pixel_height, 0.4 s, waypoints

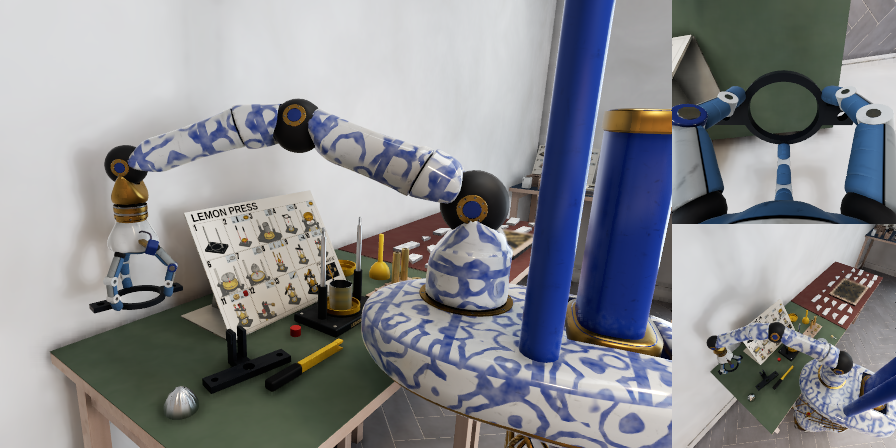R -386 357 834, -1 100 1, -97 -1 -24, 94, tips 0 -56 146, 48 27 147, -47 27 147. Base. Camera 493, 1 24 97, 100 -2 0

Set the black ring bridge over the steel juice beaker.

R152243231500500500486t500513499i481490498m518491498 B500500500
